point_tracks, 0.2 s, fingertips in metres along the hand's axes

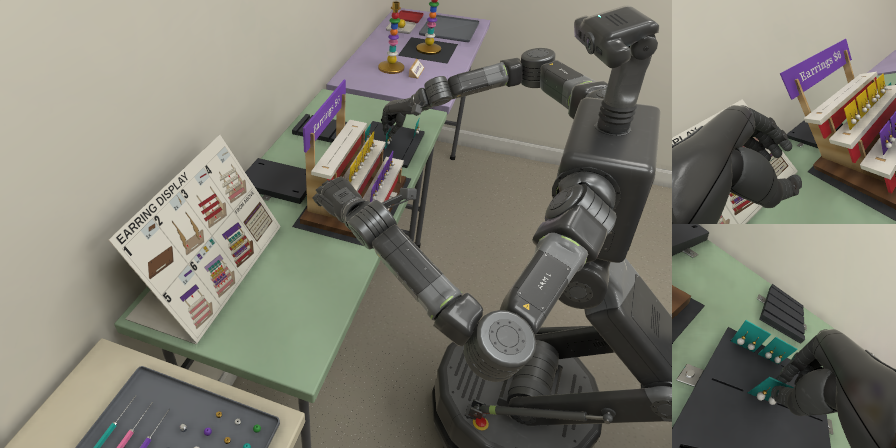R 173 -298 1734, -18 69 70, -85 -46 25, 0, tips 15 41 125, 16 54 126, 7 44 74, -10 40 65, -22 39 59. L 13 -44 1197, -6 25 97, 53 83 -18, 30, tips 15 -25 125, 21 -70 126, 4 -69 125, -13 -70 121, -28 -72 109. Base. Camera 977, 0 -75 -66
0: (397.6, 99.7, 1.650)
1: (390.8, 132.6, 1.732)
2: (385.4, 130.0, 1.737)
3 thumb: (0.015, 0.041, 0.125)
4 index: (0.016, 0.054, 0.126)
5 middle: (0.007, 0.044, 0.074)
6 ring: (-0.010, 0.040, 0.065)
7 little: (-0.022, 0.039, 0.059)
10: (344.8, 186.5, 1.081)
11: (346.9, 212.6, 1.192)
12: (334.9, 194.4, 1.201)
13 thumb: (0.015, -0.025, 0.125)
14 index: (0.021, -0.070, 0.126)
15 middle: (0.004, -0.069, 0.125)
16 ring: (-0.013, -0.070, 0.121)
17 little: (-0.028, -0.072, 0.109)
base: (0.000, 0.000, 0.000)

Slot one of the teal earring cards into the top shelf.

0: (397.6, 99.4, 1.650)
1: (390.8, 132.3, 1.731)
2: (385.4, 129.7, 1.736)
3 thumb: (0.017, 0.055, 0.120)
4 index: (0.018, 0.043, 0.121)
5 middle: (0.007, 0.044, 0.072)
6 ring: (-0.010, 0.040, 0.063)
7 little: (-0.021, 0.039, 0.057)
10: (344.8, 186.5, 1.081)
11: (347.0, 212.8, 1.192)
12: (334.8, 194.2, 1.201)
13 thumb: (0.015, -0.024, 0.125)
14 index: (0.021, -0.070, 0.125)
15 middle: (0.004, -0.070, 0.125)
17 little: (-0.027, -0.072, 0.109)
